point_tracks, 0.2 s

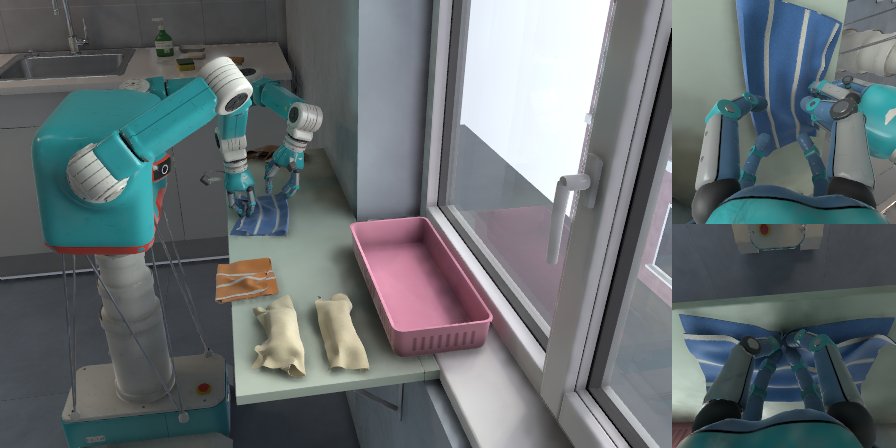R -250 -34 1680, 10 88 46, 63 -41 65, 7, tips 0 -9 124, 13 0 123, 0 11 124, -12 0 124. L -158 -95 1655, -37 84 40, -59 12 -80, 52, tips 0 33 123, 32 0 123, 0 -33 123, -33 0 123. Base. Camera 768, -1 -88 -47
0: (236.1, 170.3, 1.624)
1: (240.1, 212.6, 1.671)
2: (247.2, 208.7, 1.688)
3: (0.000, -0.009, 0.124)
4: (0.013, 0.000, 0.123)
5: (0.000, 0.011, 0.124)
6: (-0.012, 0.000, 0.124)
10: (291.7, 148.5, 1.607)
11: (267.4, 188.9, 1.627)
12: (285.1, 186.9, 1.684)
13: (0.000, 0.033, 0.123)
14: (0.032, 0.000, 0.123)
15: (0.000, -0.033, 0.123)
16: (-0.033, 0.000, 0.123)
base: (0.000, 0.000, 0.000)

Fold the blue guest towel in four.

0: (236.1, 171.4, 1.625)
1: (241.0, 213.3, 1.674)
2: (246.3, 210.3, 1.687)
3: (0.000, -0.003, 0.124)
4: (0.008, 0.000, 0.123)
5: (0.000, 0.004, 0.123)
6: (-0.004, 0.000, 0.123)
10: (291.7, 148.5, 1.607)
11: (267.5, 189.0, 1.627)
12: (285.1, 186.9, 1.684)
13: (0.000, 0.032, 0.123)
16: (-0.032, 0.000, 0.123)
